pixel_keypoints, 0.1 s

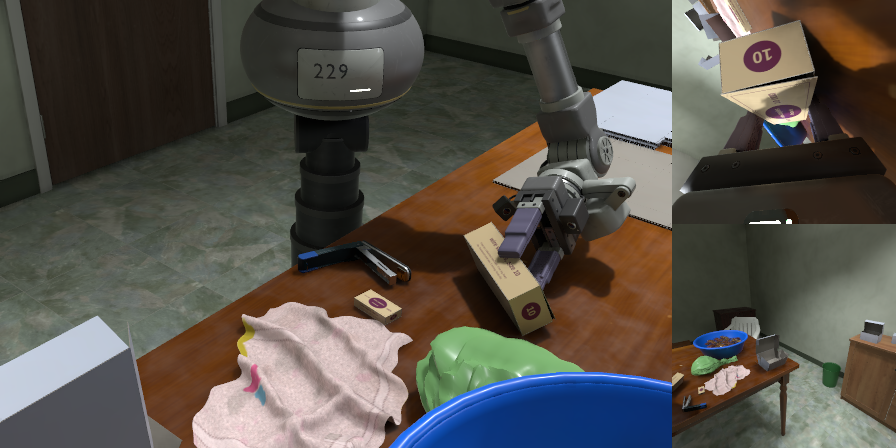R 228 55 935, -49 68 -54, 46 73 50, 59. Camera 539, 2 -88 -48

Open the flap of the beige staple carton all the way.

R717461497674541507702594502
